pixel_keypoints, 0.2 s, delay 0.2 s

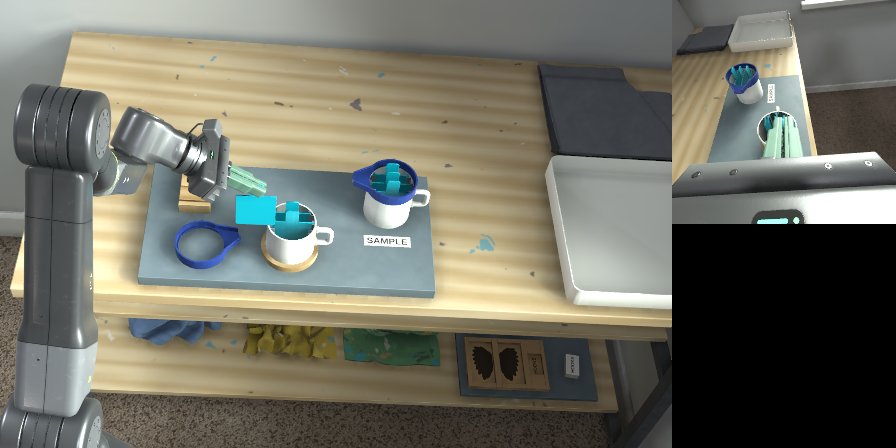R -134 -62 1659, 79 37 49, 1 79 -61, 1. Base. Camera 1512, 9 -61 -79

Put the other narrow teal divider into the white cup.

R376403502435440500436451502 B500500500
